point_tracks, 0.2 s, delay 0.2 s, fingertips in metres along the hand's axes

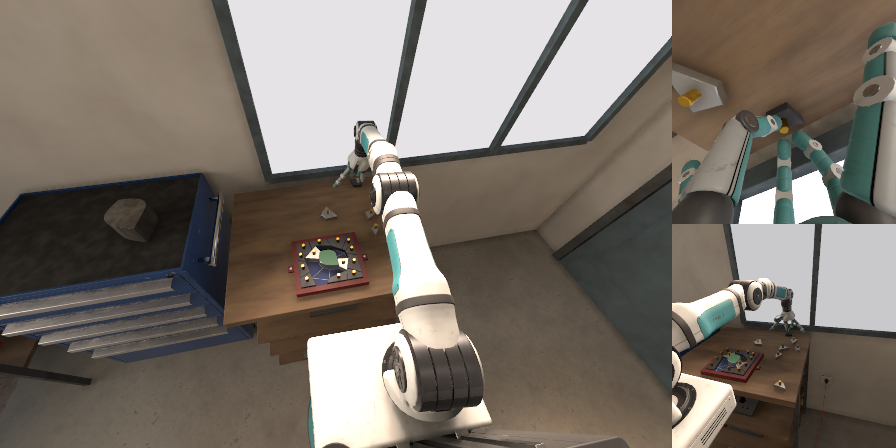R 96 -210 1119, -4 49 87, -25 -85 47, 20, tips 0 -18 147, 113 -37 129, 11 15 147, -10 14 147, -112 -36 129. Base. Camera 804, 0 -62 -79
0: (359.8, 156.6, 1.015)
1: (357.7, 179.5, 1.110)
2: (355.2, 172.7, 1.129)
3 thumb: (0.000, -0.018, 0.147)
4 index: (0.113, -0.037, 0.129)
5 middle: (0.011, 0.015, 0.147)
6 ring: (-0.010, 0.014, 0.147)
7 little: (-0.112, -0.036, 0.129)
base: (0.000, 0.000, 0.000)

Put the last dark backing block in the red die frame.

0: (359.6, 159.2, 1.025)
1: (357.6, 181.6, 1.120)
2: (355.0, 174.8, 1.139)
4 index: (0.113, -0.037, 0.128)
6 ring: (-0.010, 0.015, 0.147)
7 little: (-0.113, -0.036, 0.129)
